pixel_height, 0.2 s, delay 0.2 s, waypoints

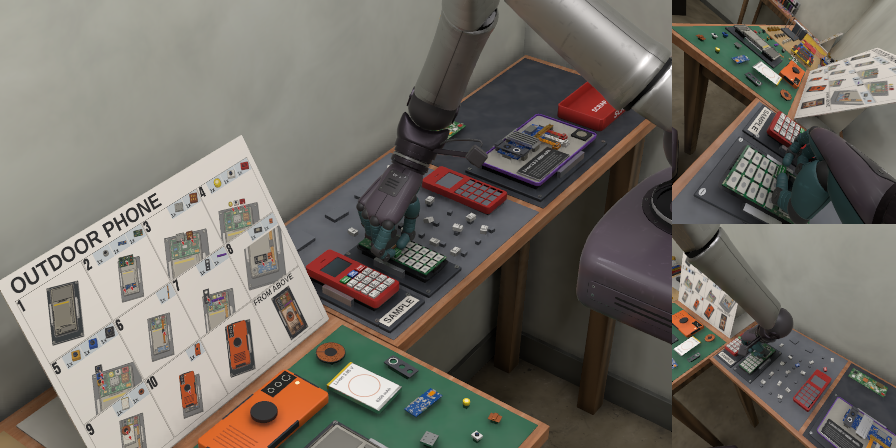R 66 1040 1376, 0 100 0, -65 0 -76, 4, tips 18 33 107, 18 59 108, 7 44 64, -10 42 57, -22 41 52. Base. Camera 1071, -1 58 81, 100 2 0

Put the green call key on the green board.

R393254031500500500504t500497500i500502500m500500503r500500501l500500501 B499499500
